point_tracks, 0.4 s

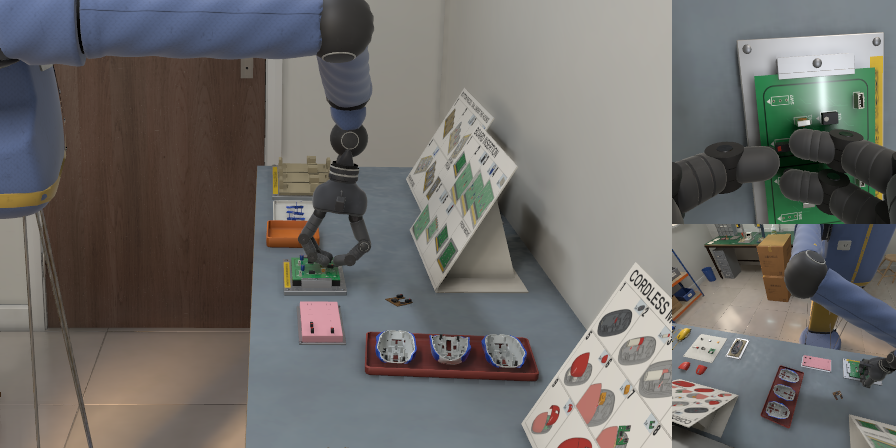R -11 83 2309, -14 97 19, -99 -15 4, 3, tips 0 -15 159, 15 13 161, -15 8 158. Base. Camera 1554, 2 -96 -29
0: (338.0, 206.5, 2.286)
1: (335.3, 264.0, 2.309)
2: (324.3, 262.3, 2.310)
3: (0.000, -0.015, 0.159)
4: (0.015, 0.013, 0.161)
5: (-0.015, 0.008, 0.158)
base: (0.000, 0.000, 0.000)

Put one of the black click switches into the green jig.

0: (337.9, 209.1, 2.288)
1: (334.5, 266.4, 2.311)
2: (324.9, 264.9, 2.312)
3: (0.000, -0.012, 0.156)
4: (0.015, 0.008, 0.158)
5: (-0.015, 0.009, 0.158)
